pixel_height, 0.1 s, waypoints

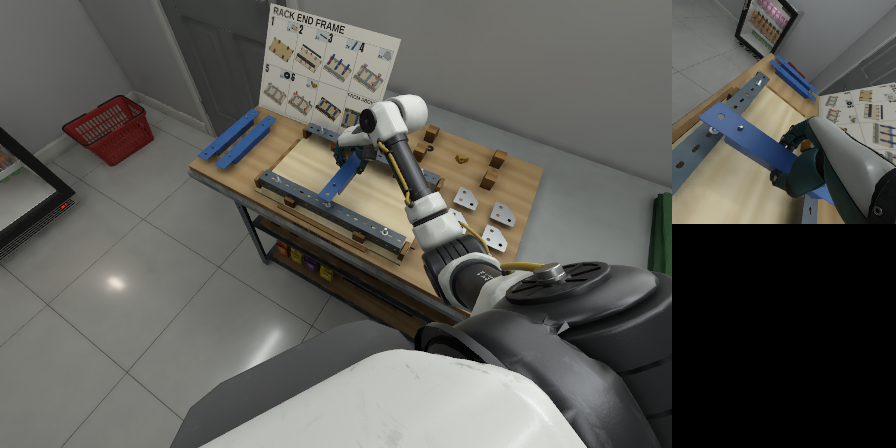R 40 593 555, 1 100 2, -85 0 53, 30, tips 16 24 124, 23 69 125, 6 69 125, -10 43 56, -22 41 51. Base. Head -26 57. Camera 709, 0 84 54, 100 0 0

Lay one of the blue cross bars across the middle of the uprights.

R350170098500500501486t504534487i499482495m500484494r500499501l501499501 B500500500 E500499
